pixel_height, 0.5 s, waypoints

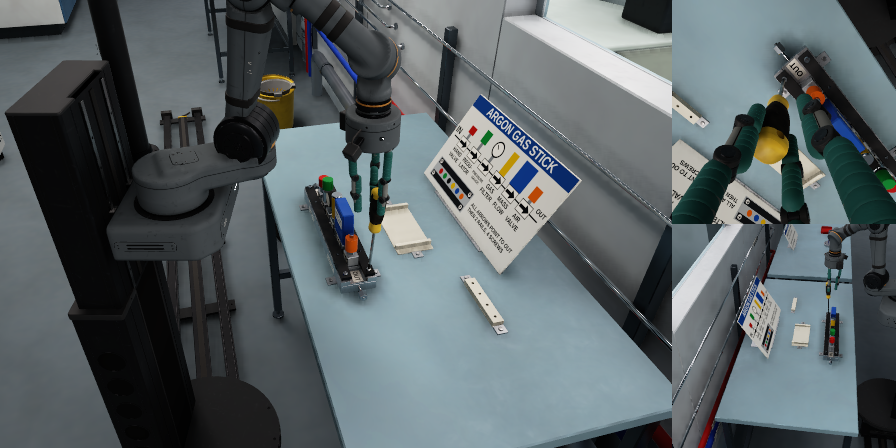R 69 627 927, 1 100 0, -96 1 -27, 37. Base. Camera 846, 0 59 81, 100 0 0

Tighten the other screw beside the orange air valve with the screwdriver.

R369204213500525500491 B500500500
